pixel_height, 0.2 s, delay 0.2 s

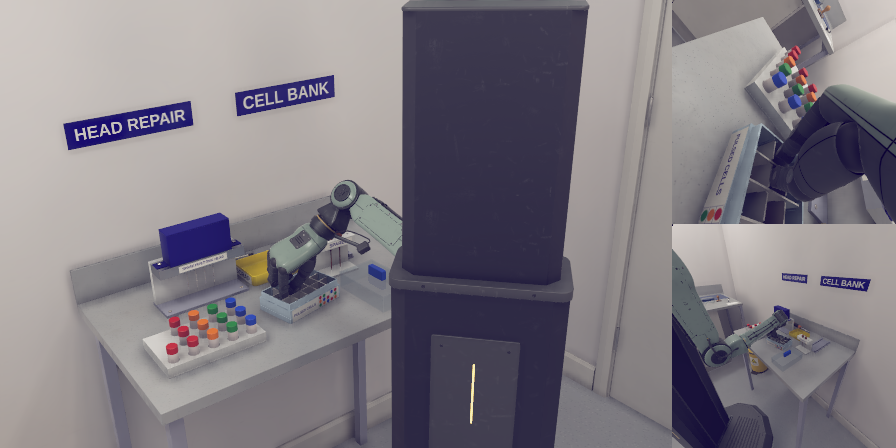R -145 774 1400, -30 93 21, -79 -12 -59, 0, tips 20 42 149, 23 60 150, 8 54 76, -14 51 67. Base. Camera 821, -1 40 92, 100 4 0

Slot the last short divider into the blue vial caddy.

R283289055500500500507t500494499i497513501m500498509r500497508 B500500500
